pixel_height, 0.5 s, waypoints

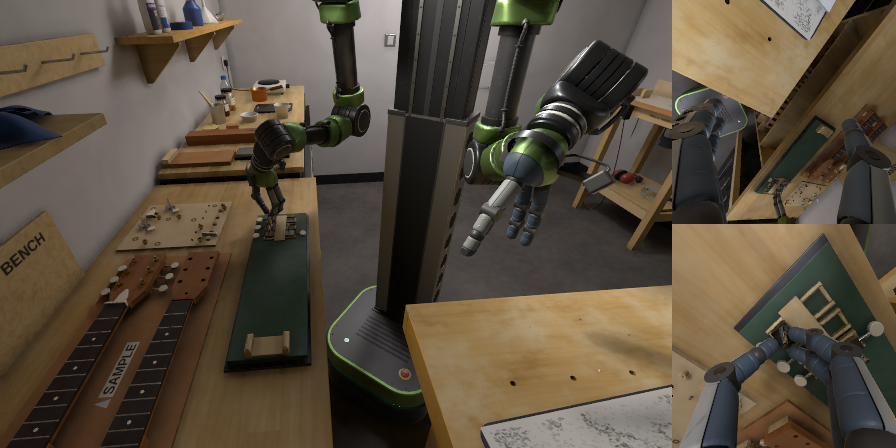R -202 497 816, 5 100 1, 84 -3 -55, 10, tips 0 -15 145, 12 13 147, -12 12 146. L 226 283 378, -24 96 -17, -78 -29 -56, 126, tips 0 75 145, 12 -74 147, -12 -74 147. Base. Camera 557, -1 56 83, 100 2 0

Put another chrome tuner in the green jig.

R264202084500501500502t500499500i500502500m500502501 L497238273 B500500500
